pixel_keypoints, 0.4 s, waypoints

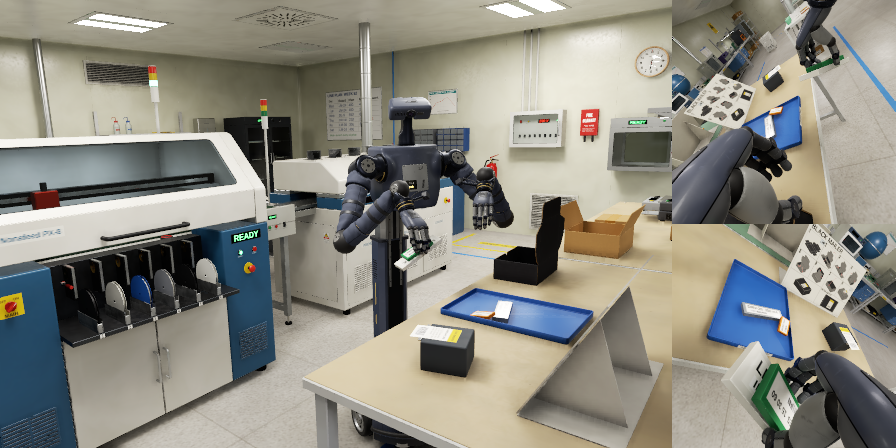R 291 85 1726, 3 98 20, 41 17 -90, 50, tips 16 15 124, 20 83 125, 4 79 125, -13 74 121, -27 88 110. L 546 6 1887, -1 100 6, 36 -5 93, 30, tips 15 -24 124, 21 -69 125, 4 -70 125, -12 -69 122, -28 -72 109. Base. Camera 1428, -3 -98 -19

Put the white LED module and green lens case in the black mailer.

R581484500577532496586536504t502524495i499482497m501494499r500500500l500501500 L641454500640500497639502503t500500500i500500500r500500499l500500500 B500500524
